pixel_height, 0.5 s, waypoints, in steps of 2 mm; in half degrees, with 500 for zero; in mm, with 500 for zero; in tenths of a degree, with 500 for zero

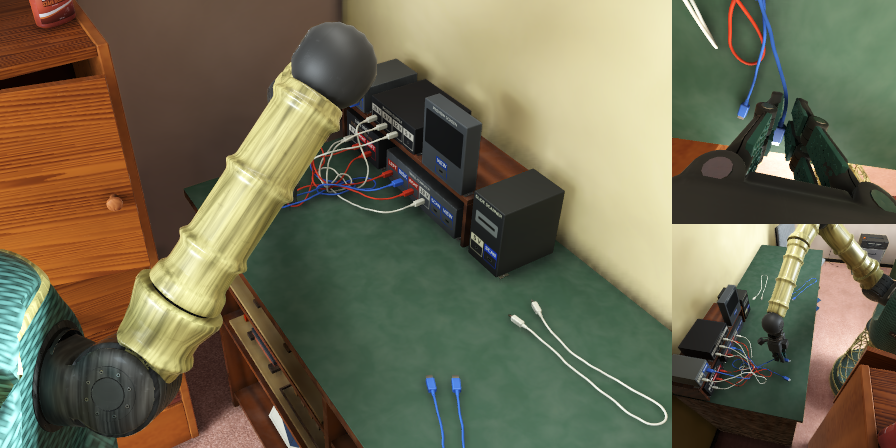R -142 958 1319, -12 99 -3, 37 1 -93, 14. Base. Camera 1862, -2 62 78, 100 3 0

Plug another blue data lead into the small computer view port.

R309182474499584501486 B500500500
